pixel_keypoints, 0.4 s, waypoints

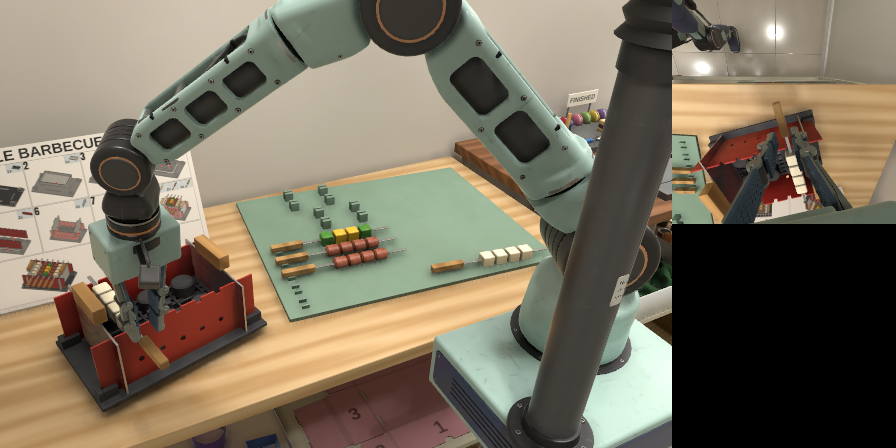R -272 138 849, -13 76 63, -75 34 -57, 23. Base. Camera 1575, 1 -85 -53

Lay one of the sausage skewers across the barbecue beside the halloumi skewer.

R312474483336565485303581487 B500500500
